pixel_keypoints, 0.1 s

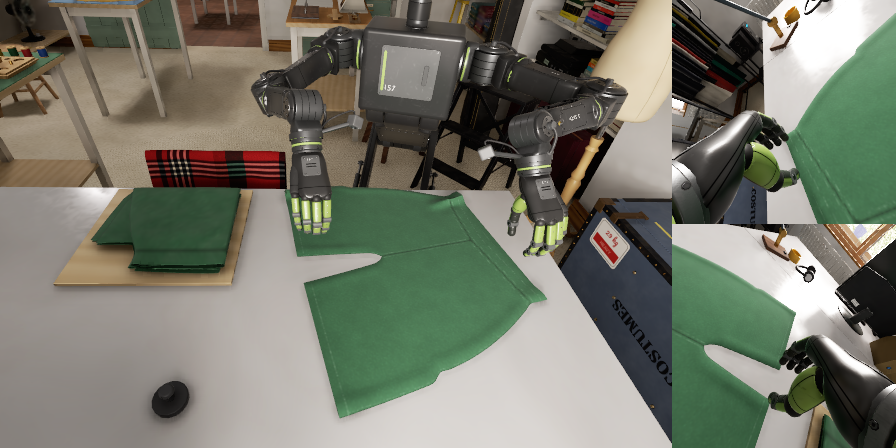R -36 -12 775, -4 75 66, 19 65 -74, 46, tips 15 16 124, 21 77 125, 4 77 125, -12 77 122, -28 79 109. L 382 34 772, -2 75 66, -25 -65 72, 45, tips 15 -16 125, 21 -77 125, 4 -77 125, -13 -77 121, -28 -80 109. Base. Camera 618, 3 -75 -66

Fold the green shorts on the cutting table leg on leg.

R485426483482484485487516484t500500500i500500500m500499500r500500500l500500500 L713465479681521478699551483t500501500i500500500m500500500r500501501l500500500
